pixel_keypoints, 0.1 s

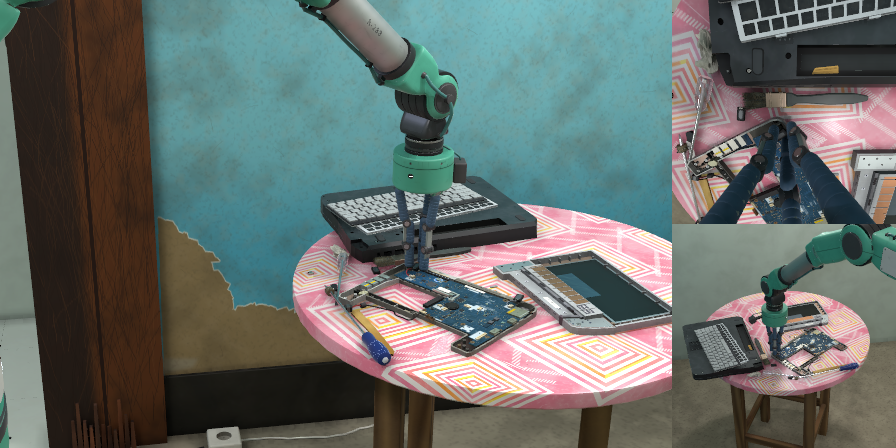R 142 60 1920, -1 92 39, 46 -34 82, 16. Camera 821, 1 -92 -39

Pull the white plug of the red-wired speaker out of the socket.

R582452500576554501583544499
